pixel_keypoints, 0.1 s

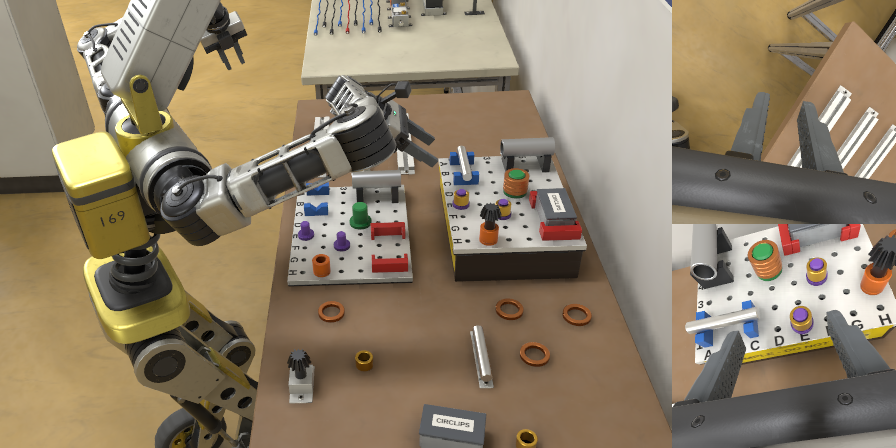R 188 -151 1417, 82 47 34, -2 61 -79, 72. L -260 -416 1794, 21 54 81, 90 -43 6, 26. Base. Camera 976, -6 -79 -61

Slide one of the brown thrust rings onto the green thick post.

R570356466614387470618425469 L382202500406251500390262500
